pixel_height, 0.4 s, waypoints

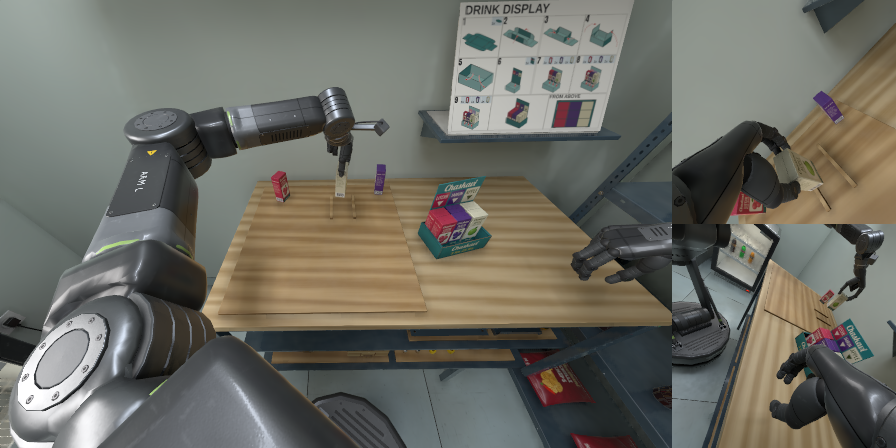R 532 409 253, 1 100 -1, -94 1 34, 31, tips 15 24 124, 24 70 126, 7 70 126, -10 40 66, -22 39 60. L 15 353 602, -6 100 6, -17 5 -98, 43, tips 15 -17 124, 24 -75 126, 6 -75 125, -10 -42 57, -22 -41 51. Base. Head 35 43. Camera 542, -1 70 71, 100 2 0

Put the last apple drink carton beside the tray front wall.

R598274134500500500499t500500500i500500500m500500500r500500500l500500499 L387173216502536506485t501486498i499507499m500507498r500500500l500500500 B500500500
